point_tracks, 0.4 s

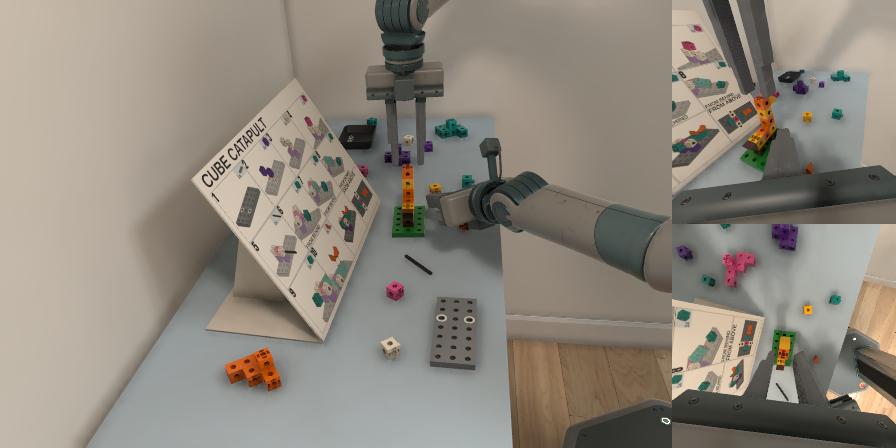R 131 -122 1057, 10 85 51, 99 -1 -17, 34. L 183 -44 1078, -33 -5 94, 91 -29 30, 0. Base. Camera 584, -10 -85 -51
0: (404.3, 92.2, 0.996)
1: (392.2, 156.5, 1.062)
2: (421.8, 155.5, 1.053)
10: (468.6, 200.0, 0.965)
11: (438.0, 197.9, 1.081)
12: (428.8, 200.8, 1.075)
base: (0.000, 0.000, 0.000)

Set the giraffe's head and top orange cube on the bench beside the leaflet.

0: (404.3, 96.2, 1.000)
1: (392.1, 160.0, 1.066)
2: (421.6, 159.1, 1.057)
10: (466.6, 201.1, 0.969)
11: (436.4, 198.9, 1.085)
12: (427.0, 201.9, 1.079)
